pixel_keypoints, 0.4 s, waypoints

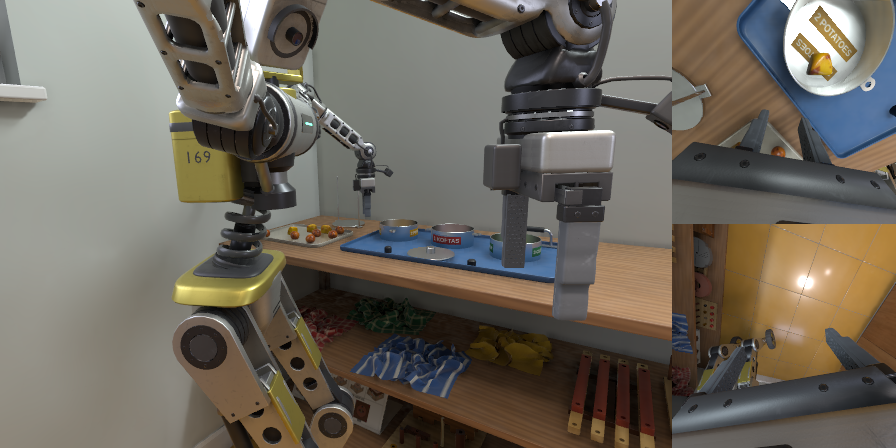R 175 45 343, 4 98 20, -10 21 -97, 110. L 107 -42 1376, 4 98 20, 5 20 -98, 42. Base. Camera 332, -4 -98 -20

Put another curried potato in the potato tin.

R708365501 L492437545490488547496483542 B500500500
